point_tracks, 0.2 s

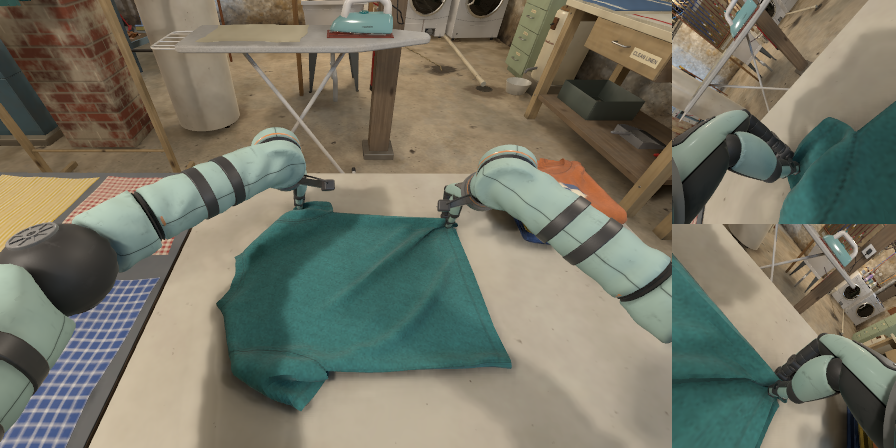R 226 -6 633, 0 72 69, -1 -69 72, 0, tips 12 33 105, 18 42 106, 3 40 106. L -76 -46 669, 0 70 71, 0 71 -70, 0, tips 11 -32 105, 14 -43 106, 4 -41 105. Base. Head 0 29. Camera 451, 0 -72 -70
0: (463.5, 170.7, 0.550)
1: (447.7, 223.5, 0.626)
2: (445.1, 216.7, 0.640)
3: (0.012, 0.033, 0.105)
4: (0.018, 0.042, 0.106)
5: (0.003, 0.040, 0.106)
10: (294.6, 153.8, 0.584)
11: (299.3, 204.9, 0.662)
12: (300.0, 198.7, 0.676)
13: (0.011, -0.032, 0.105)
14: (0.014, -0.043, 0.106)
15: (0.004, -0.041, 0.105)
base: (0.000, 0.000, 0.000)
head: (0.000, 0.497)

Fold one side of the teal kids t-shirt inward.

0: (463.6, 169.7, 0.548)
1: (447.8, 222.7, 0.624)
2: (445.1, 215.9, 0.639)
3: (0.015, 0.053, 0.098)
4: (0.016, 0.030, 0.100)
5: (0.004, 0.032, 0.103)
10: (293.2, 150.0, 0.583)
11: (298.2, 200.1, 0.666)
12: (298.9, 193.8, 0.679)
13: (0.014, -0.050, 0.098)
14: (0.016, -0.031, 0.101)
15: (0.004, -0.036, 0.103)
